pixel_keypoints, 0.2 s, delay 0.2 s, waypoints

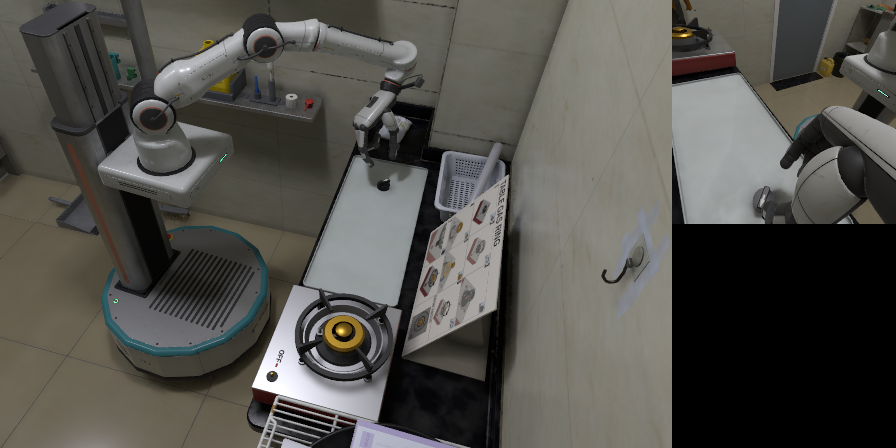R 137 -202 1536, 23 88 42, -91 35 -23, 31, tips 21 30 176, 21 103 178, 9 62 106, -14 57 93, -30 55 85. Camera 1060, 3 -70 -71

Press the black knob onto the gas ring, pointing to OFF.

R536353519550405518538411519t500500500i500500500m500500500r500500500l500500500
